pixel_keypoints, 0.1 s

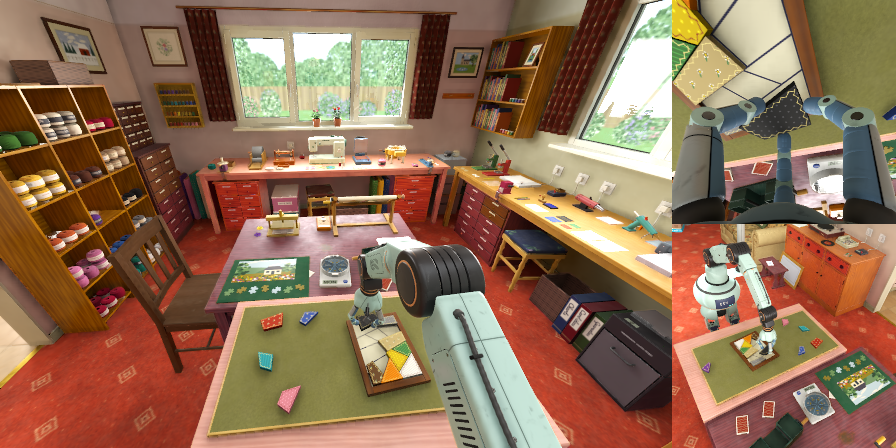R 103 331 860, -1 83 55, -77 -36 53, 49, tips 0 -32 146, 28 17 146, -28 16 146. Base. Head -6 30. Camera 794, 0 -87 -50

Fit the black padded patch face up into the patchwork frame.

R527606519532649514519637507t500503499i497498499m504497498
